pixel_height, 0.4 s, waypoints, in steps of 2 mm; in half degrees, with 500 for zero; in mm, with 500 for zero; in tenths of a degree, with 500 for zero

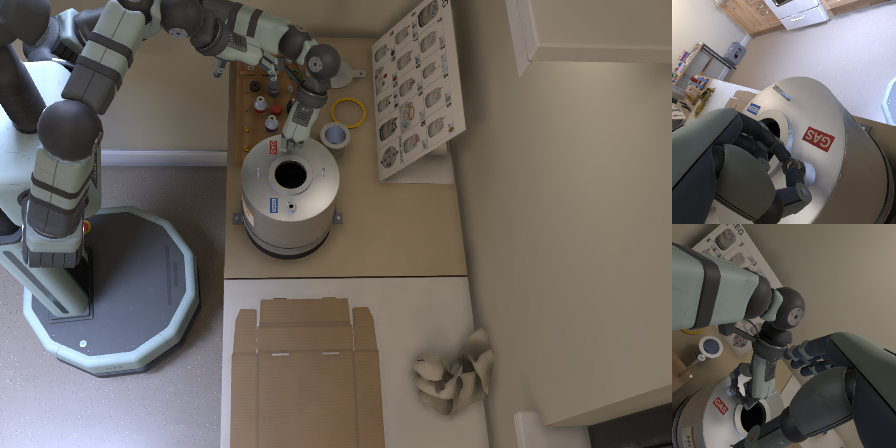R -75 1049 760, 0 100 0, 99 0 14, 81, tips 13 -10 103, 18 89 104, 3 90 105, -11 90 102. L 14 1261 738, -8 100 3, 33 0 94, 4, tips 16 -26 90, 16 -48 91, 5 -37 54, -9 -36 48. Base. Camera 2264, 8 91 40, 100 -9 0

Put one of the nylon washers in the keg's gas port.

R244071607500500500500 L291141500508500497496t501495497i501502499m500500500r500501501 B500501500
